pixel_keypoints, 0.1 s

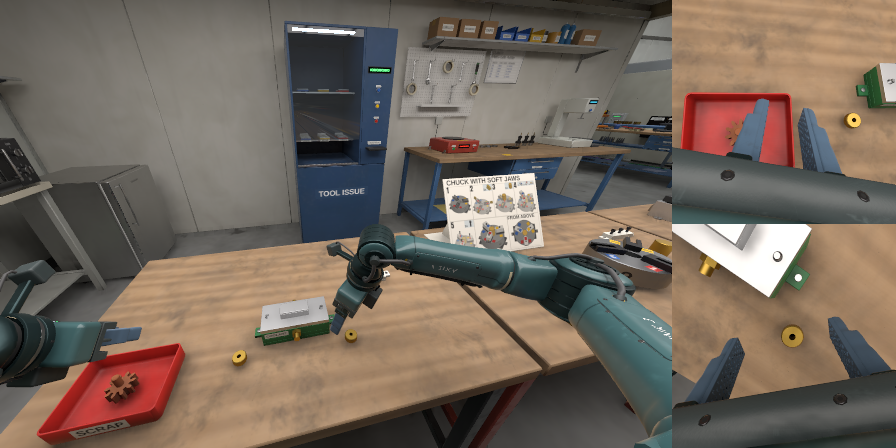R 23 202 510, -22 79 58, 52 -40 75, 81. L -364 185 377, 0 35 93, 100 0 0, 30. Base. Camera 505, 0 -89 -46

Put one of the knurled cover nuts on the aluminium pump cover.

R524585527508656538517623489 L194678501 B500500500
